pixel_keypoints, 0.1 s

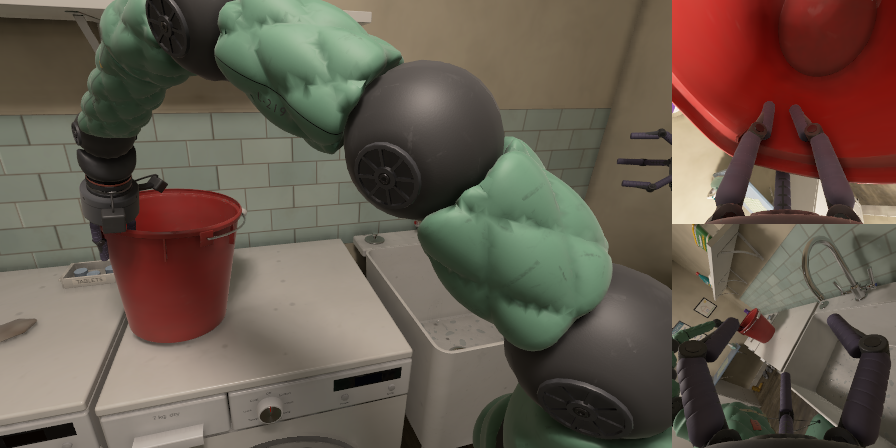R 635 -141 814, -89 -12 44, 45 -12 88, 102. L -410 47 681, -30 74 60, 95 26 16, 26. Camera 1393, 2 -92 -39

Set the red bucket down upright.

R852408499791402496777405503 L277475507287550504276546510
